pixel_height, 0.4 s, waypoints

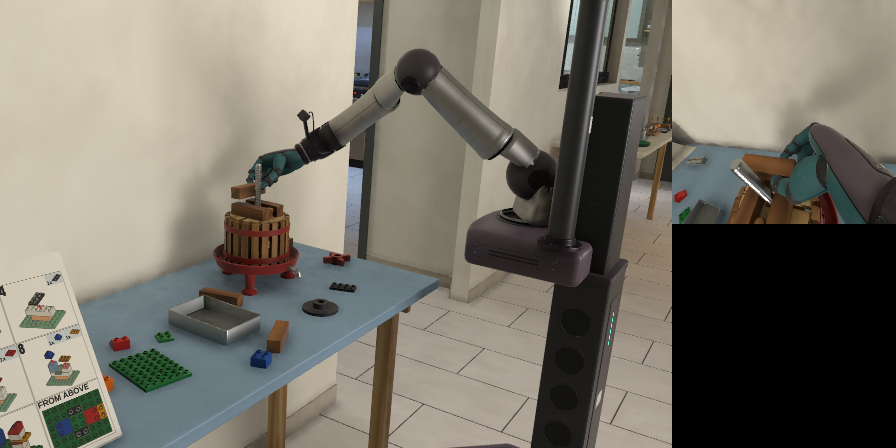R -178 382 1693, -42 61 -67, -83 5 56, 12, tips 15 28 124, 15 66 125, 7 45 63, -11 43 56, -22 42 51. Base. Camera 620, 1 27 96, 100 -5 0

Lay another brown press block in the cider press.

R257189225500500500488t501515496i502485496m500500500r500500500l500500500 B500500500
